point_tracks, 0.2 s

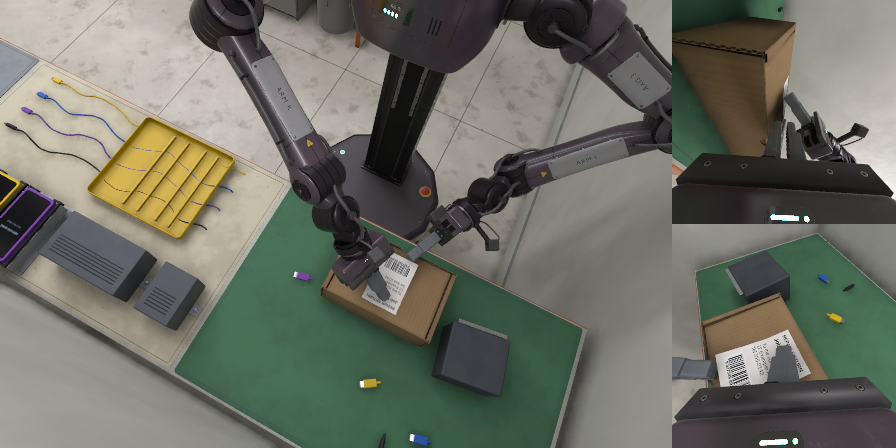R 93 139 829, 45 75 48, -73 62 -29, 0. L 161 65 858, -79 61 -12, -3 -22 -97, 7. Base. Camera 910, 5 -37 -93
0: (356.2, 249.0, 0.771)
1: (385.2, 289.0, 0.832)
2: (378.2, 295.7, 0.826)
10: (456.1, 219.2, 0.872)
11: (413.6, 253.2, 0.845)
12: (411.6, 255.2, 0.871)
base: (0.000, 0.000, 0.000)

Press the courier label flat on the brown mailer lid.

0: (356.7, 250.2, 0.775)
1: (385.4, 289.7, 0.836)
2: (378.5, 296.4, 0.831)
10: (465.2, 212.9, 0.875)
11: (423.1, 246.5, 0.846)
12: (420.7, 248.8, 0.874)
